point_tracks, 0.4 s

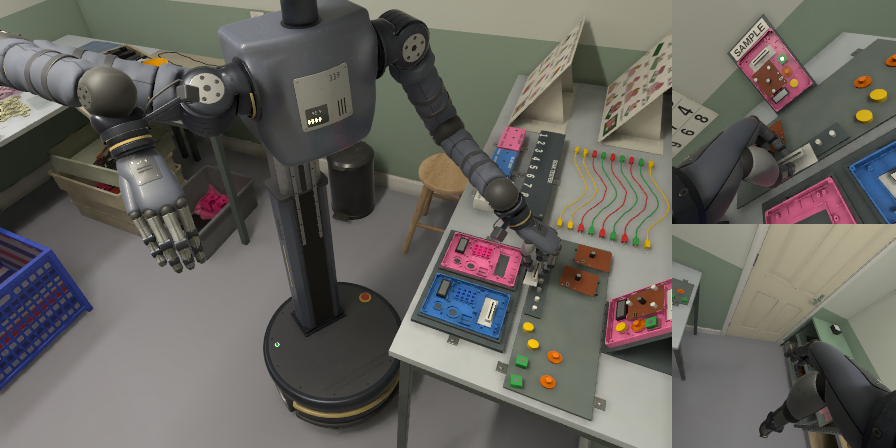R -231 16 705, 7 73 68, 51 56 -65, 96, tips 15 -12 123, 21 106 124, 4 106 125, -13 107 122, -28 104 102. L 484 108 1117, 14 73 67, -89 -21 42, 1, tips 15 -34 125, 16 -58 126, 6 -44 69, -10 -41 61, -22 -41 55. Base. Camera 1740, -7 -73 -68
0: (156.2, 169.7, 0.623)
1: (172.0, 212.5, 0.743)
2: (194.7, 256.5, 0.667)
3: (0.015, -0.012, 0.123)
4: (0.021, 0.106, 0.124)
5: (0.004, 0.106, 0.125)
6: (-0.013, 0.107, 0.122)
7: (-0.028, 0.104, 0.102)
10: (543.9, 231.9, 1.037)
11: (531.2, 266.6, 1.122)
12: (540.6, 268.8, 1.113)
13: (0.015, -0.034, 0.125)
14: (0.016, -0.058, 0.126)
15: (0.006, -0.044, 0.069)
16: (-0.010, -0.041, 0.061)
17: (-0.022, -0.041, 0.055)
base: (0.000, 0.000, 0.000)

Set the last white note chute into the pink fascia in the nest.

0: (156.4, 169.5, 0.623)
1: (172.2, 212.4, 0.743)
2: (194.9, 256.4, 0.667)
10: (512.1, 220.3, 1.089)
11: (503.9, 254.2, 1.174)
12: (512.1, 256.0, 1.165)
13: (0.016, -0.040, 0.123)
14: (0.017, -0.054, 0.124)
15: (0.007, -0.043, 0.069)
16: (-0.011, -0.041, 0.061)
17: (-0.021, -0.041, 0.055)
